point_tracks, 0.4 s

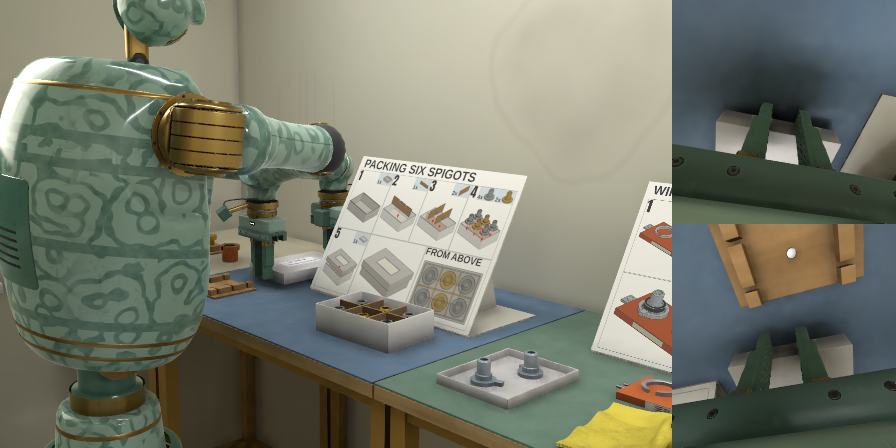R -155 101 1812, 0 98 18, -64 -14 75, 26. L -4 75 1937, 1 98 19, 64 14 -75, 26. Base. Camera 471, 0 -98 -19
0: (260.9, 214.7, 1.790)
1: (267.9, 272.8, 1.795)
2: (255.3, 268.8, 1.829)
10: (332.7, 203.9, 1.914)
11: (339.9, 258.1, 1.920)
12: (327.0, 254.6, 1.954)
base: (0.000, 0.000, 0.000)

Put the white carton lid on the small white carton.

0: (259.6, 189.0, 1.767)
1: (267.2, 247.9, 1.773)
2: (254.0, 244.3, 1.807)
10: (328.9, 180.2, 1.892)
11: (336.0, 235.1, 1.898)
12: (322.6, 232.2, 1.931)
